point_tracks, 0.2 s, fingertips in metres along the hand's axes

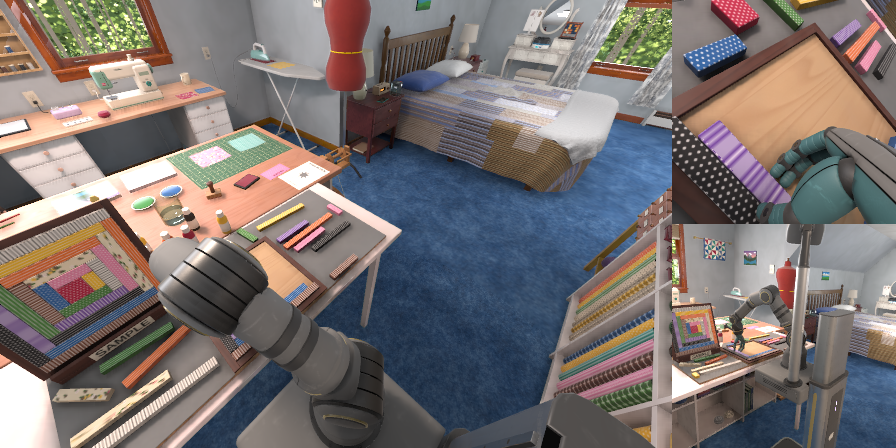R -328 215 686, -27 87 42, 62 -17 77, 24, tips 13 20 104, 20 57 105, 6 58 105. Base. Camera 670, 0 -72 -69
0: (217.6, 267.3, 0.636)
1: (205.8, 305.9, 0.669)
2: (221.9, 299.1, 0.703)
3 thumb: (0.013, 0.020, 0.104)
4 index: (0.020, 0.057, 0.105)
5 middle: (0.006, 0.058, 0.105)
base: (0.000, 0.000, 0.000)

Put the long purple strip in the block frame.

0: (217.7, 267.3, 0.636)
1: (205.4, 306.1, 0.668)
2: (222.4, 298.9, 0.705)
4 index: (0.020, 0.060, 0.105)
